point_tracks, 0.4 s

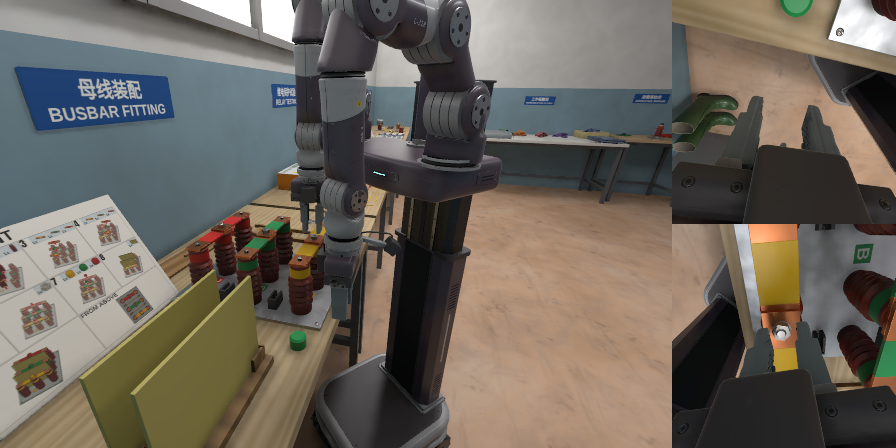R -60 8 792, -2 93 37, -99 -7 11, 25. L 12 158 611, -1 92 39, 22 -38 90, 40. Base. Camera 1351, 1 -92 -39
0: (310.9, 179.8, 0.748)
1: (320.0, 226.7, 0.790)
2: (302.8, 225.6, 0.795)
10: (342.2, 249.5, 0.564)
11: (344.1, 295.0, 0.638)
12: (338.0, 313.7, 0.584)
base: (0.000, 0.000, 0.000)

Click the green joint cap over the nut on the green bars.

0: (287.5, 163.9, 0.779)
1: (296.3, 210.7, 0.815)
2: (281.8, 208.0, 0.831)
10: (304.1, 266.0, 0.592)
11: (310.7, 306.7, 0.670)
12: (299.6, 328.6, 0.607)
